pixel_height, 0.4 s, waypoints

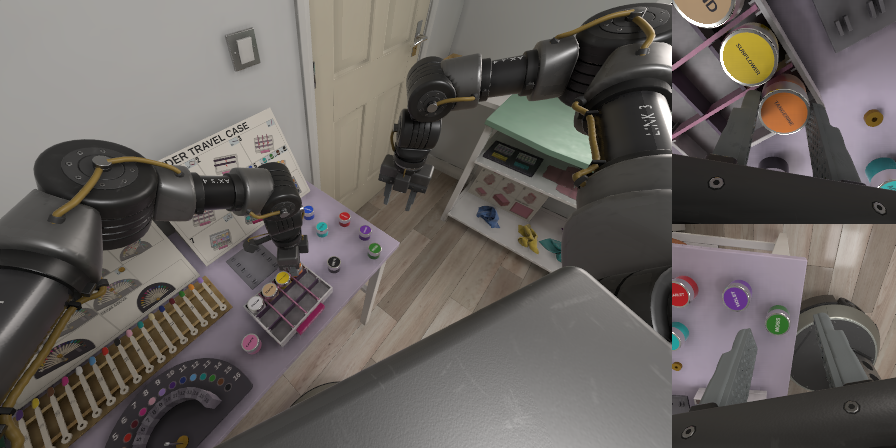R 159 492 460, 0 100 0, 92 0 -40, 46. L -112 618 349, 0 100 0, -8 0 100, 37. Base. Camera 674, 0 78 62, 100 0 0

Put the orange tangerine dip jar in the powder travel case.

R396201183 L294265049500500500491 B500500500
